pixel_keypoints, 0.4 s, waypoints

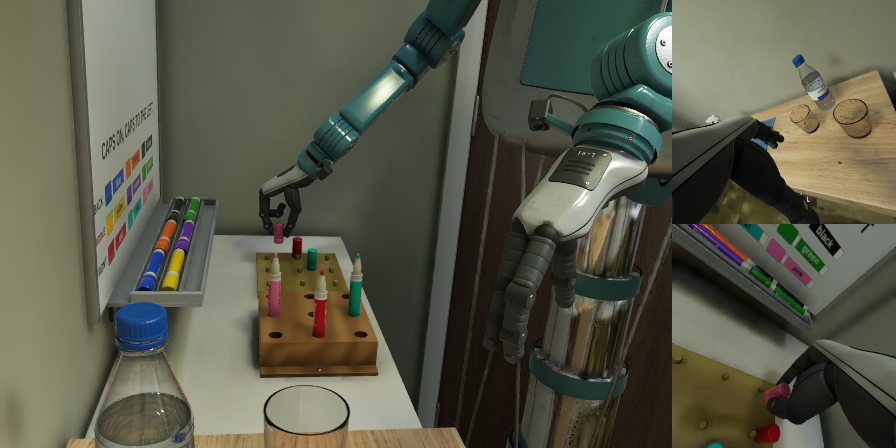R -116 11 1251, -6 95 31, -97 -13 20, 7, tips 15 30 124, 16 59 125, 6 44 72. L 161 73 502, -6 95 30, 66 -19 72, 96, tips 15 12 123, 21 -106 124, 4 -106 125. Base. Camera 466, 6 -95 -30

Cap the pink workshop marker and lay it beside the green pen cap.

R444391430447486433436485430t501513496i502489496m500500496 L722415500726604499664667500 B499500500
